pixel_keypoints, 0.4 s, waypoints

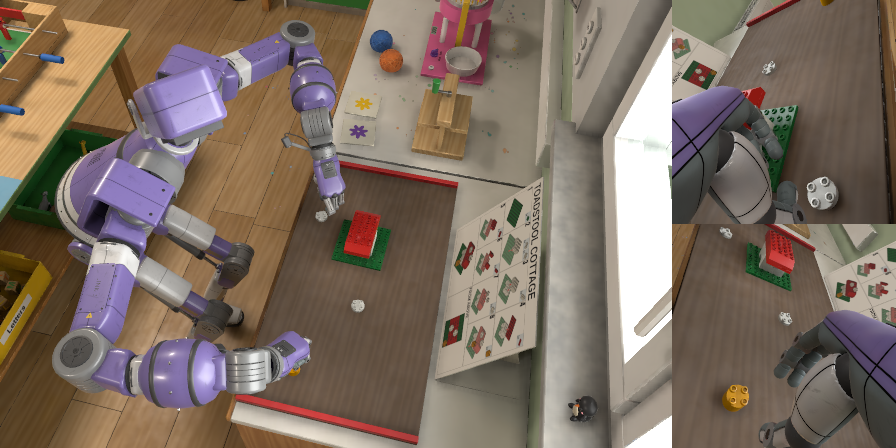R -100 287 1220, -1 58 82, 63 -63 45, 44, tips 15 17 124, 24 76 125, 6 76 125, -10 40 66. L -25 -47 1540, 0 60 80, -34 -75 57, 14, tips 17 -26 107, 17 -66 108, 6 -44 74, -10 -40 66. Base. Camera 1290, 0 -58 -81

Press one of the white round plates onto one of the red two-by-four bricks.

R447670500439726499462688501t500500500i500500500m500500500r500500499 L483434521483475518486486520t500498500i500500500m500501500r500500500 B500500500
